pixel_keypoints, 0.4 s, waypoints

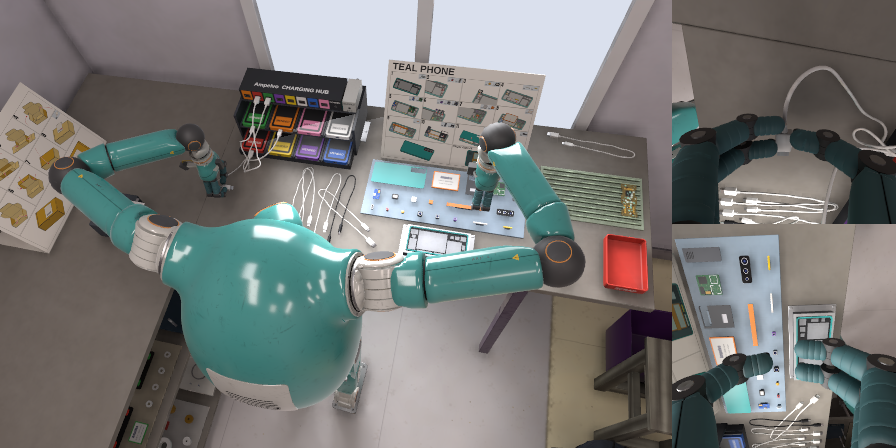R 362 -68 1310, 9 47 88, -21 87 -45, 18, tips 0 -18 129, 12 17 130, -12 17 131. L -335 -109 1551, 18 49 85, 12 -87 48, 7, tips 0 14 129, 12 -8 131, -12 -13 130. Base. Camera 1348, -9 -47 -88

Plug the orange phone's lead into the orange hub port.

R650418500643447501641470499t500500500i500500500m500500500 L377431531393461526390468530t500488493i500510494m500510494 B500500500
